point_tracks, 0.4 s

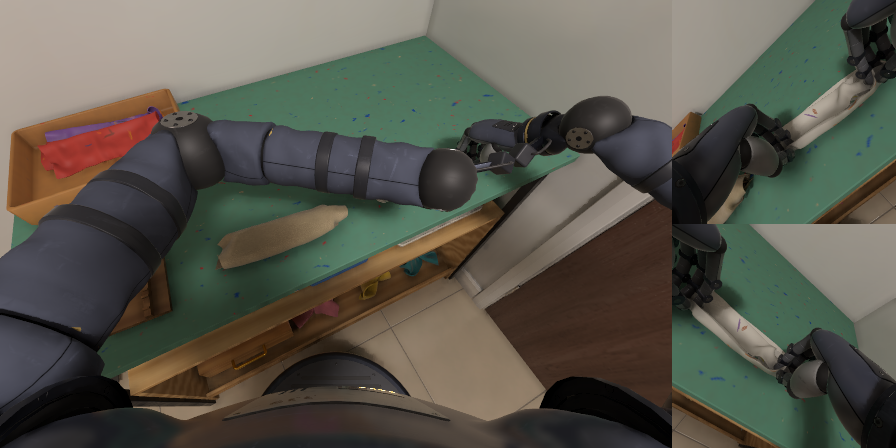R 263 -116 596, -8 47 88, -52 -78 36, 0, tips 15 46 122, 22 56 126, 4 53 124, -12 49 122, -27 51 110. L 112 -61 561, 0 43 90, 26 87 -42, 0, tips 17 -41 123, 23 -55 125, 3 -54 125, -13 -49 122, -27 -52 110. Base. Head 0 58. Camera 1259, 0 -53 -85
0: (496.9, 120.9, 0.491)
1: (466.8, 169.9, 0.593)
2: (460.2, 163.0, 0.600)
3: (0.015, 0.046, 0.122)
4: (0.022, 0.056, 0.126)
5: (0.004, 0.053, 0.124)
6: (-0.012, 0.049, 0.122)
7: (-0.027, 0.051, 0.110)
10: (407.0, 150.5, 0.453)
11: (395.1, 195.9, 0.557)
12: (391.5, 187.3, 0.565)
13: (0.017, -0.041, 0.123)
14: (0.023, -0.055, 0.125)
15: (0.003, -0.054, 0.125)
16: (-0.013, -0.049, 0.122)
17: (-0.027, -0.052, 0.110)
base: (0.000, 0.000, 0.000)
head: (0.002, 1.014)

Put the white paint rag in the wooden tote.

0: (502.4, 108.6, 0.474)
1: (467.6, 158.6, 0.579)
2: (461.0, 151.3, 0.585)
3: (0.019, 0.070, 0.110)
4: (0.019, 0.037, 0.118)
5: (0.005, 0.045, 0.121)
7: (-0.027, 0.050, 0.110)
10: (408.5, 138.6, 0.436)
11: (394.8, 184.6, 0.544)
12: (391.3, 175.6, 0.551)
13: (0.019, -0.067, 0.110)
14: (0.020, -0.040, 0.118)
15: (0.004, -0.045, 0.121)
17: (-0.027, -0.051, 0.110)
head: (0.003, 1.013)
